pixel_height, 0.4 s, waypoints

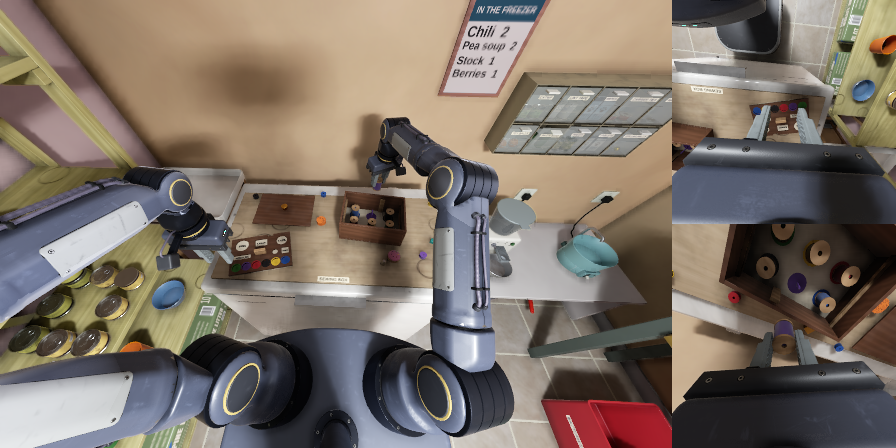R 158 574 629, -6 99 13, -91 0 -42, 30. L -278 475 256, 1 100 0, -100 1 4, 38. Base. Head 2 53. Camera 737, 0 80 60, 100 0 0

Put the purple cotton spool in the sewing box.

R375192157500527501496 L218256262
